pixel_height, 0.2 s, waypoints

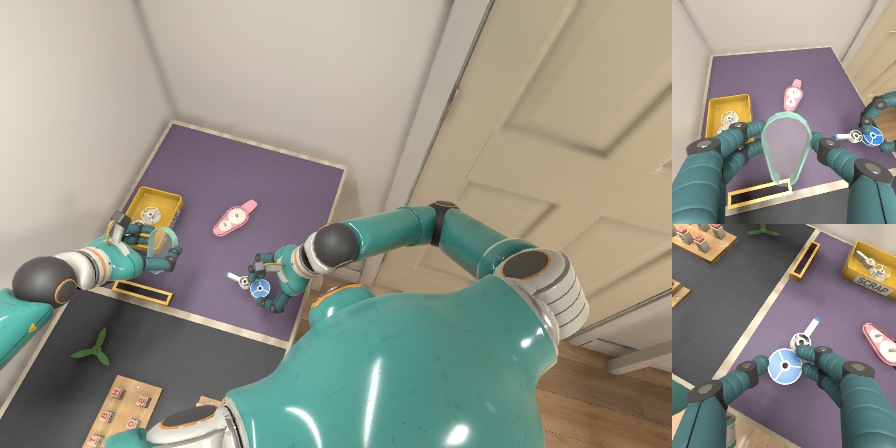R -85 846 300, -57 82 -3, -25 -13 96, 31, tips 0 -25 146, 12 21 146, -12 26 147. L -264 758 349, 32 73 61, 89 0 -46, 44, tips 0 34 145, 12 -27 146, -12 -27 146. Base. Camera 917, 7 88 47, 100 -7 0

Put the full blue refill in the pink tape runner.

R256277080500481501485t500503499i500500500m500494499 L158242159500500500485t500464486i500531488m500532487 B500500500
